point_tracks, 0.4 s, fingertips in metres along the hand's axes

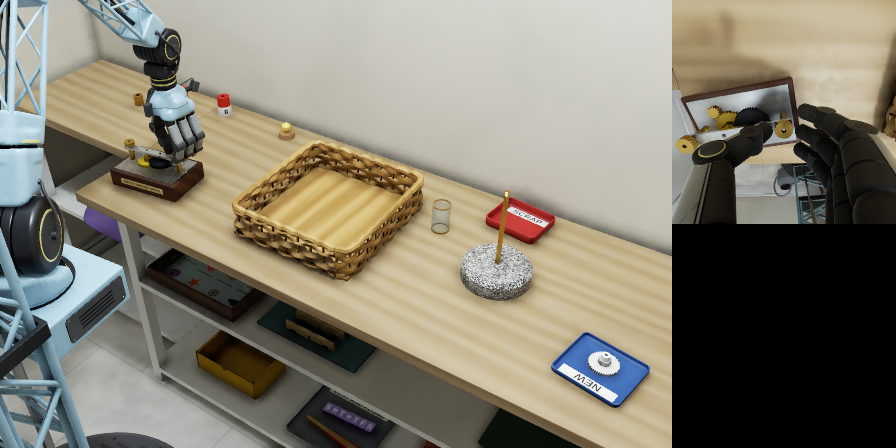R -396 -184 1868, 2 80 60, 77 37 -52, 30, tips 0 -28 176, 30 26 178, 0 26 178, -30 26 178. Base. Camera 1887, -2 -80 -60
0: (167.3, 105.6, 1.796)
1: (168.3, 145.6, 1.881)
2: (181.8, 152.0, 1.855)
3 thumb: (0.000, -0.028, 0.176)
4 index: (0.030, 0.026, 0.178)
5 middle: (0.000, 0.026, 0.178)
6 ring: (-0.030, 0.026, 0.178)
base: (0.000, 0.000, 0.000)

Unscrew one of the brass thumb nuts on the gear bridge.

0: (167.3, 105.4, 1.796)
1: (174.5, 143.5, 1.888)
2: (174.8, 154.0, 1.848)
